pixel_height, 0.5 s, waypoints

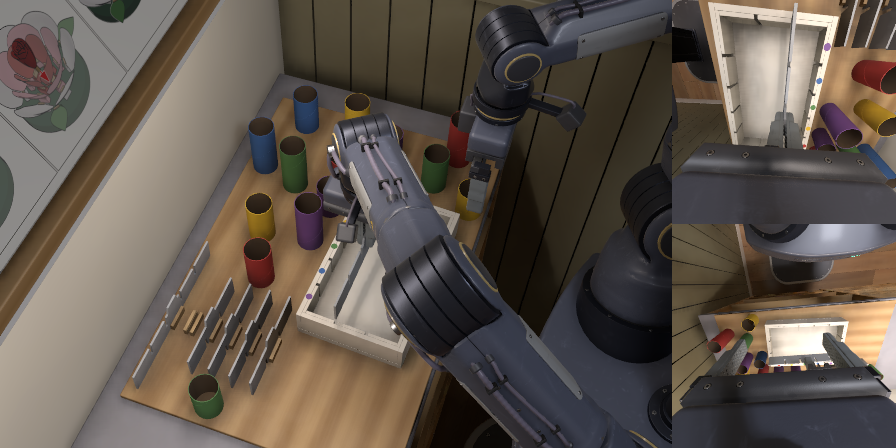R 190 922 737, 0 100 0, -34 0 -94, 110. L 32 1065 728, 2 100 5, -92 0 39, 2. Base. Camera 1183, -1 82 58, 100 1 0

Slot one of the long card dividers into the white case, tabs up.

R486169261500500500500 L366238111500500500498 B500500500
